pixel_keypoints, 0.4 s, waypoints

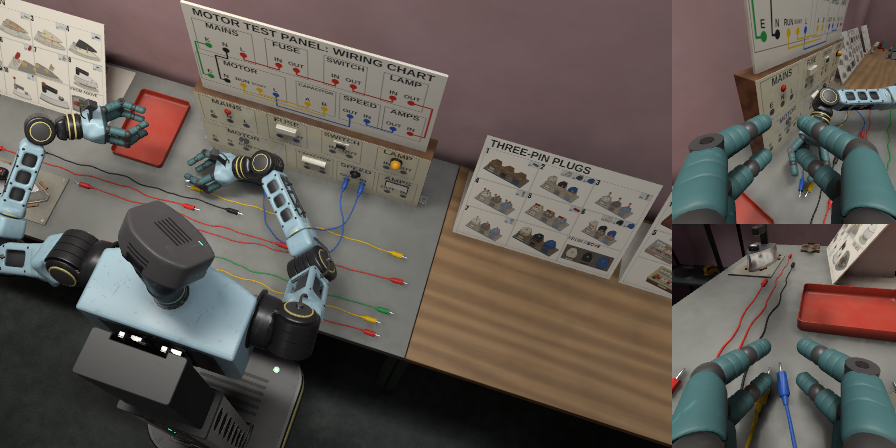R -374 -136 1815, -91 6 41, 12 -91 39, 22, tips 18 -19 131, 19 19 131, -19 20 131, -19 -19 131. L -463 -242 1624, 91 -13 39, 29 89 -37, 22, tips 19 19 131, 19 -19 131, -19 -20 131, -19 19 131. Base. Camera 1682, 2 -39 -92

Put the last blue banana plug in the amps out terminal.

R398421512359433513362421510t500505499i500493498m500492498r500506498 L252353500308360499303334501t500500500i500500500m500500500r500500500 B500500500
